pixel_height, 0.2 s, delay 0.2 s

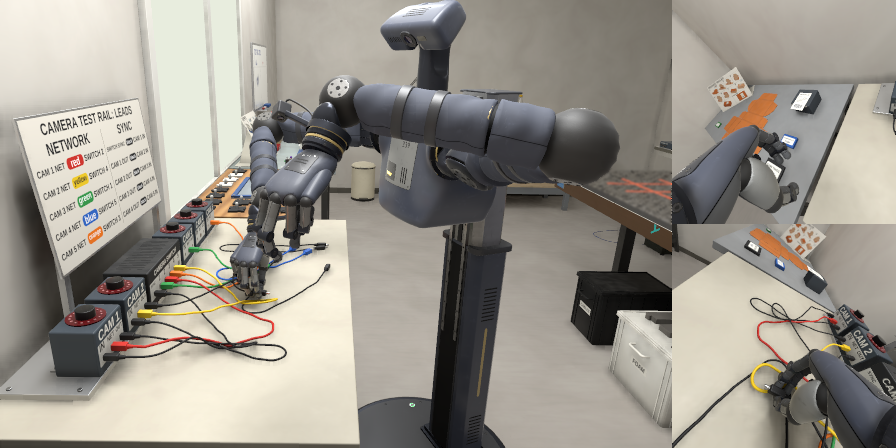R -179 519 1070, 6 100 -2, -34 0 -94, 7, tips 15 37 124, 24 59 125, 6 59 125, -10 40 63, -21 39 57. L -70 244 651, -6 100 4, 56 0 83, 33, tips 15 -22 124, 23 -71 125, 6 -71 125, -10 -40 66, -22 -39 59. Base. Camera 544, 0 31 95, 100 -1 0

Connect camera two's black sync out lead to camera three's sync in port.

R255266084500540500493t501508497i499495498m500496498r500500495l500501496 L283243301t500500501i500501500m500500500r500500500l500500499 B500500500
